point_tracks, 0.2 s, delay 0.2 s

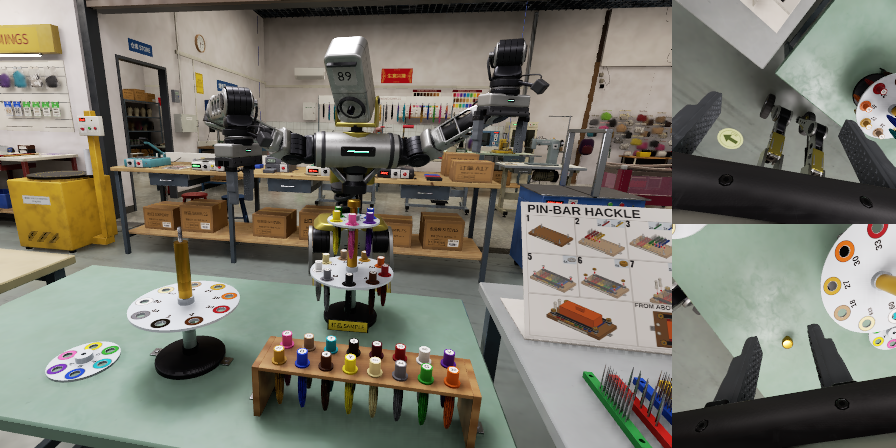R -218 -62 825, -2 97 25, -39 22 -89, 44. L 391 -184 864, -2 97 25, -96 5 -29, 110. Base. Camera 477, 2 -97 -26
0: (238.1, 142.9, 0.795)
1: (248.9, 194.1, 0.853)
2: (231.7, 198.4, 0.796)
10: (503.5, 94.3, 0.834)
11: (473.9, 146.6, 0.846)
12: (518.4, 147.0, 0.883)
base: (0.000, 0.000, 0.000)

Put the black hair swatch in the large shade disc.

0: (237.8, 143.4, 0.794)
1: (248.7, 194.6, 0.853)
2: (231.4, 198.9, 0.796)
10: (503.4, 94.6, 0.833)
11: (473.7, 147.0, 0.844)
12: (518.3, 147.3, 0.882)
base: (-0.065, -0.003, 0.083)
